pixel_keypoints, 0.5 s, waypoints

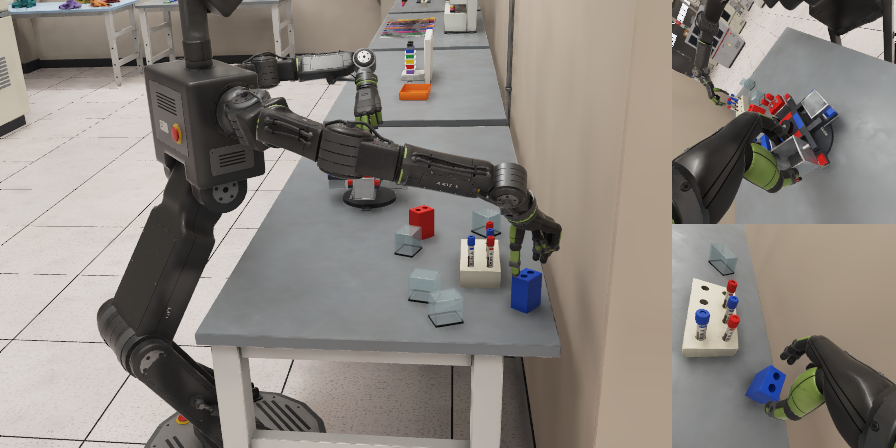R 378 76 1495, 5 92 39, 72 -30 63, 69, tips 15 5 124, 23 89 125, 6 89 125, -10 40 67, -21 39 59. L 91 -244 2160, 21 91 34, 17 -38 91, 40, tips 15 -19 124, 24 -74 125, 6 -74 126, -10 -43 56, -22 -42 51. Base. Camera 1606, -5 -92 -38

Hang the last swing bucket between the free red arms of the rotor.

R693472500676569499703544501t500500500i500500500m500500500r500500500l499500500 L531318501534376500533383506t502476495i499512497m500512497r500501500l500500500 B500500500
